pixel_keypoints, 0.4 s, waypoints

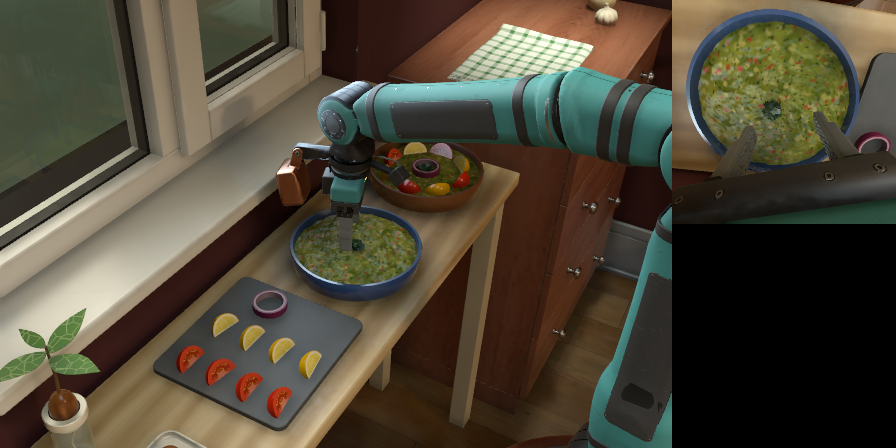R 24 9 1336, 0 80 59, -18 58 -79, 71. Camera 885, 0 -80 -60

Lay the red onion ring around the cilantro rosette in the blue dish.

R466451454459517457476566457
